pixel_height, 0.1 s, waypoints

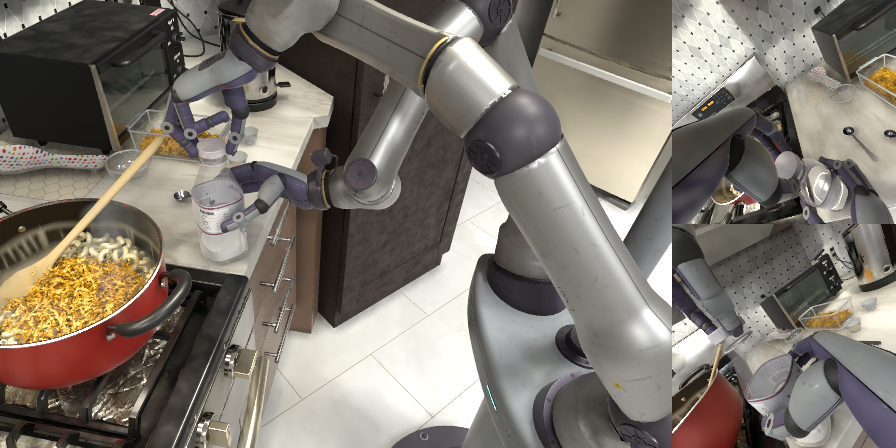R -157 491 622, -82 35 -46, -49 -1 87, 69, tips 17 9 137, 27 96 138, 5 94 138, -16 94 133. L -159 374 622, -2 100 -3, 100 2 4, 35, tips 17 -25 137, 25 -77 138, 5 -76 138, -11 -28 72. Camera 579, 4 64 77, 100 -6 0

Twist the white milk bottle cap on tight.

R219207089500502500497t500502500i500500500m500498500r500499501 L211144205500500500502t500501500i500498500m500499500r500500499
